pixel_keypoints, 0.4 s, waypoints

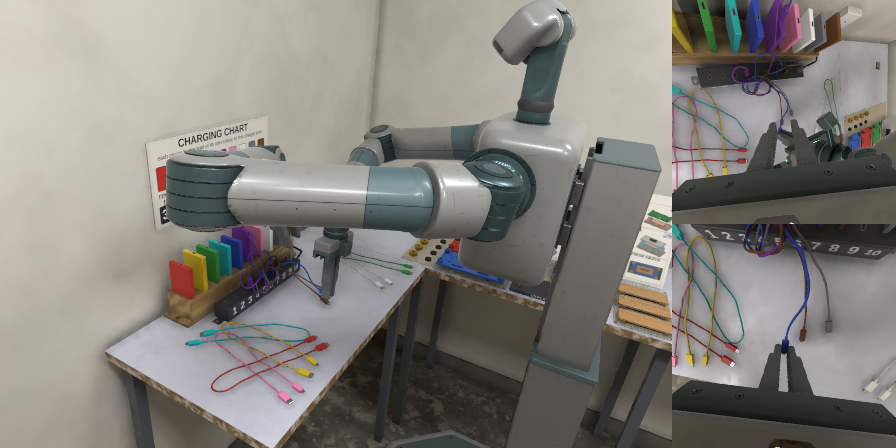R -22 184 1222, -12 94 33, 49 -24 84, 12. L -112 36 1139, 14 63 76, 48 -72 51, 26. Base. Camera 733, 6 -91 -41

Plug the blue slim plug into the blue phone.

R494502546481566515481564510 L445489477465520480457542483 B500500500
